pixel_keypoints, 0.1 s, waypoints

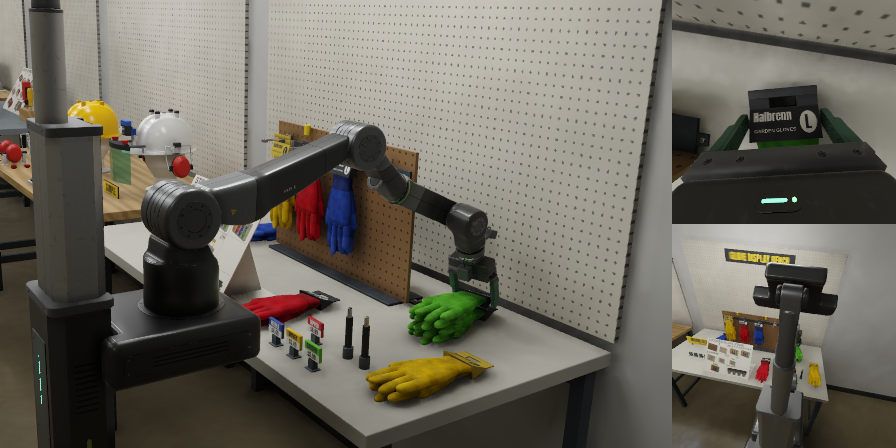R 356 186 1980, 16 86 49, 76 21 -61, 102. Base. Camera 718, 4 -97 -25

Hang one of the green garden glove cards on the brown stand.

R633549500618598499657616501 B500500500
